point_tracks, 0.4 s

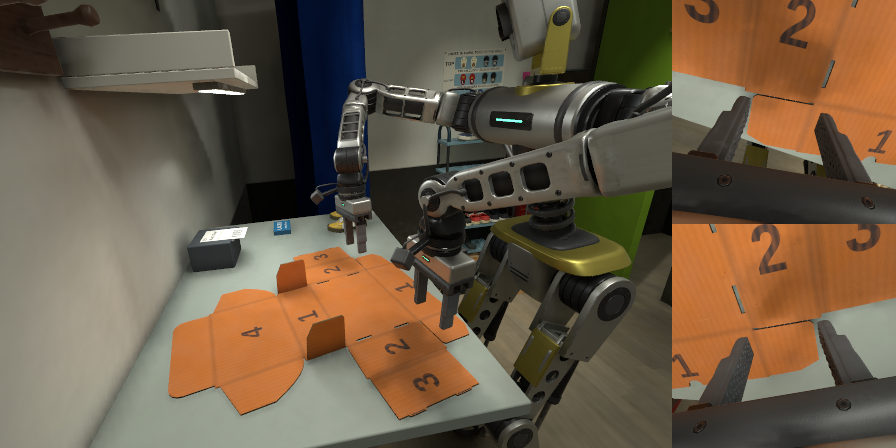R 50 50 834, 10 95 30, -38 -24 89, 60. L 166 145 569, 4 90 43, -39 -38 84, 60. Base. Camera 412, -7 -93 -36
0: (350.8, 196.3, 0.798)
1: (361.9, 247.6, 0.798)
2: (348.2, 238.2, 0.870)
10: (438.5, 246.6, 0.517)
11: (417.8, 294.2, 0.603)
12: (447.4, 322.1, 0.536)
base: (0.000, 0.000, 0.000)

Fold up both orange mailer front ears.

0: (363.2, 200.1, 0.820)
1: (373.9, 249.9, 0.821)
2: (359.6, 240.3, 0.892)
10: (457.8, 252.1, 0.533)
11: (435.5, 298.7, 0.616)
12: (466.6, 325.8, 0.549)
